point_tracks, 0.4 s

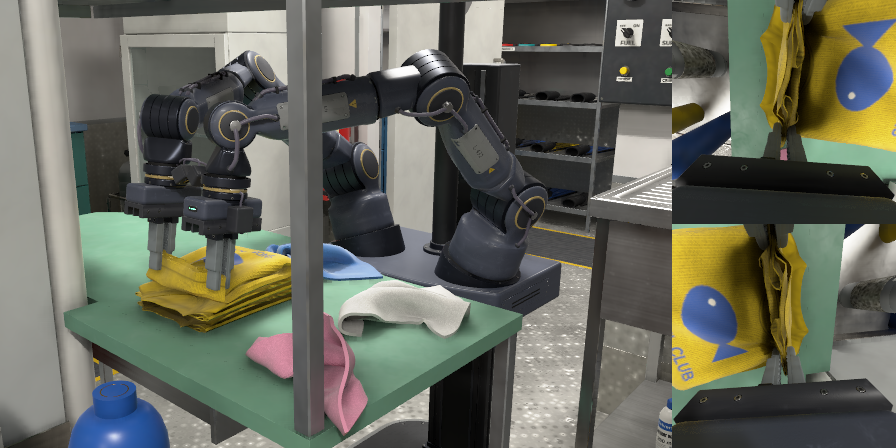R -275 58 1082, -10 99 13, -63 4 -78, 8. L -170 82 998, -10 99 14, 63 -5 78, 7. Base. Camera 1267, 0 -97 -26
0: (164.5, 184.1, 1.066)
1: (166.6, 259.6, 1.092)
2: (152.0, 261.1, 1.071)
10: (223.6, 197.2, 0.981)
11: (224.5, 278.5, 1.009)
12: (210.2, 280.6, 0.987)
base: (0.000, 0.000, 0.000)

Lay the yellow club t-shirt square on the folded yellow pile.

0: (156.0, 188.1, 1.054)
1: (165.1, 262.4, 1.090)
2: (150.8, 265.7, 1.069)
10: (214.4, 201.3, 0.969)
11: (222.7, 281.1, 1.006)
12: (208.2, 285.2, 0.985)
